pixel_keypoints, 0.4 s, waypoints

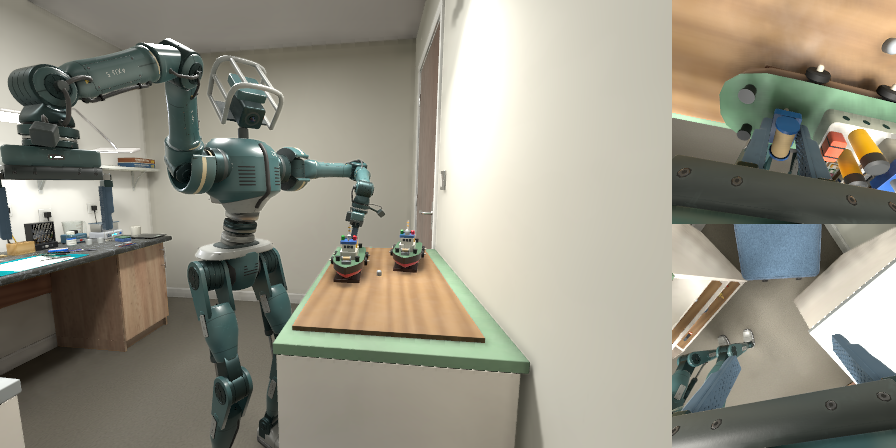R -436 4 485, 0 99 13, -62 10 -78, 110. L 64 71 1181, -20 97 15, -14 13 -98, 29. Base. Camera 330, 0 -99 -13

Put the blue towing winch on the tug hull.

R217387500 L522487502516531515516530490 B500500500
